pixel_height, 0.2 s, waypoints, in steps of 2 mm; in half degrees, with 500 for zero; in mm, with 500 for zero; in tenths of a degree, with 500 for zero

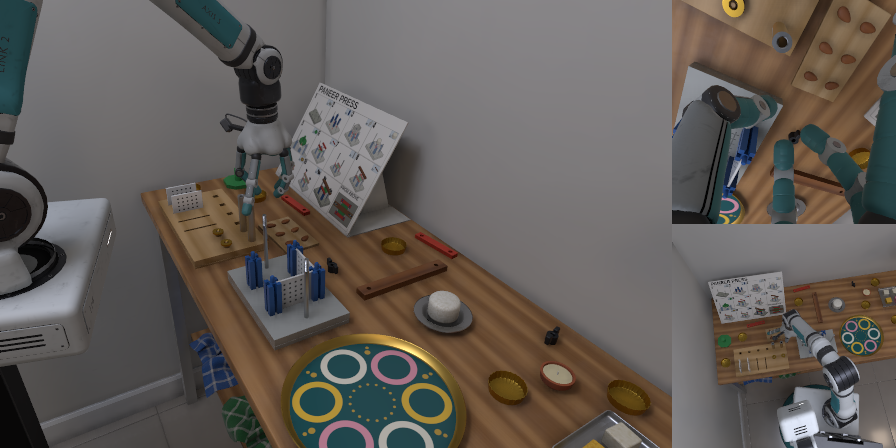R -127 429 912, 3 100 5, 100 -3 7, 29, tips 0 -23 147, 109 -35 133, 13 18 147, -13 18 147, -108 -35 134. Base. Camera 1416, 2 49 87, 100 -3 0

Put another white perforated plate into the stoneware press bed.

R247181490501530502501t500499500i505499495m501500501r500500500l494498494 B500500500
